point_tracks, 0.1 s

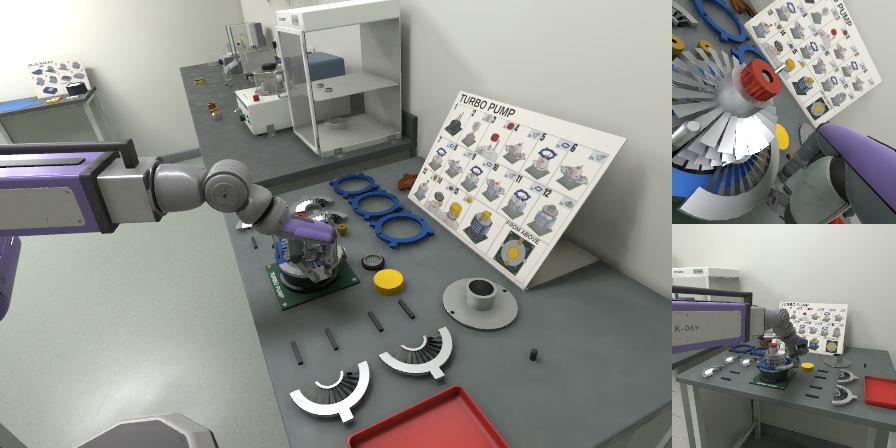R -25 91 667, 21 93 32, 92 -29 25, 0, tips 16 35 121, 16 59 122, 7 33 70, -8 29 64, -17 31 57. Base. Camera 516, -11 -84 -54
0: (305.8, 211.0, 0.630)
1: (316.0, 274.6, 0.665)
2: (326.3, 271.0, 0.670)
3: (0.016, 0.035, 0.121)
4: (0.016, 0.059, 0.122)
5: (0.007, 0.033, 0.070)
6: (-0.008, 0.029, 0.064)
7: (-0.017, 0.031, 0.057)
base: (0.000, 0.000, 0.000)

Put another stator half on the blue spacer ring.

0: (304.9, 209.3, 0.634)
1: (315.1, 272.5, 0.670)
2: (325.2, 268.9, 0.675)
3: (0.023, 0.075, 0.095)
4: (0.025, 0.018, 0.098)
5: (0.007, 0.033, 0.071)
6: (-0.008, 0.030, 0.063)
7: (-0.016, 0.031, 0.057)
